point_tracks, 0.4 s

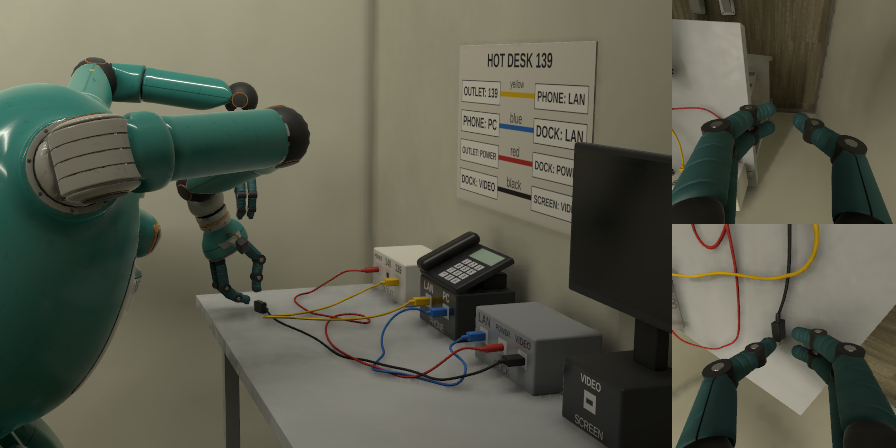R -165 124 1829, 35 84 41, -72 53 -46, 16, tips 0 -17 145, 12 17 147, -12 16 147. L -197 -29 2076, 1 99 17, -27 -16 95, 19, tips 0 19 146, 12 -17 146, -12 -17 147. Base. Camera 471, 0 -99 -17
0: (221.5, 235.7, 1.780)
1: (254.5, 283.7, 1.837)
2: (239.8, 294.5, 1.821)
3: (0.000, -0.017, 0.145)
4: (0.012, 0.017, 0.147)
5: (-0.012, 0.016, 0.147)
10: (241.2, 152.9, 2.056)
11: (240.9, 207.9, 2.095)
12: (244.3, 210.6, 2.058)
13: (0.000, 0.019, 0.146)
14: (0.012, -0.017, 0.146)
15: (-0.012, -0.017, 0.147)
base: (0.000, 0.000, 0.000)

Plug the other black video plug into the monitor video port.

0: (226.1, 246.1, 1.778)
1: (259.6, 293.7, 1.835)
2: (244.9, 304.6, 1.819)
4: (0.012, 0.016, 0.146)
10: (241.1, 152.9, 2.056)
11: (240.8, 207.9, 2.095)
12: (244.3, 210.6, 2.058)
14: (0.012, -0.018, 0.146)
